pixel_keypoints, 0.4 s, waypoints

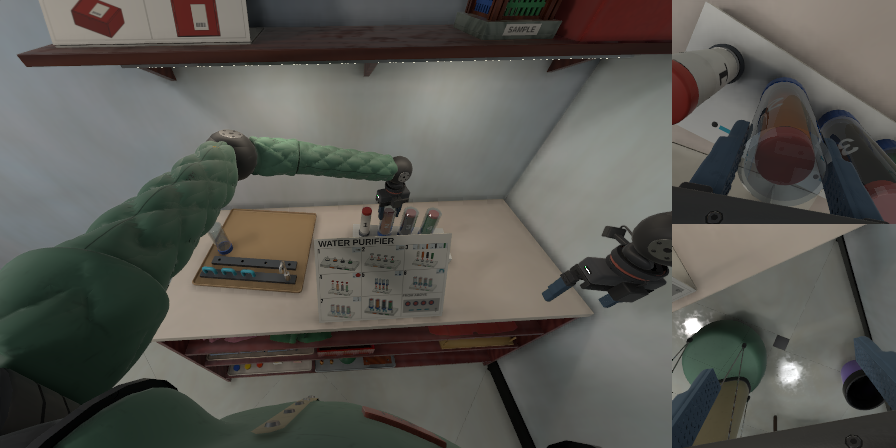R 537 165 528, 0 68 74, 99 8 -8, 110. L 206 -36 930, 1 68 73, 97 -18 16, 56. Base. Head 7 47. Camera 818, 0 -68 -74

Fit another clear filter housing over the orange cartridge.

R787566500708604500771614500 L556450503558490482544481523 B500500500
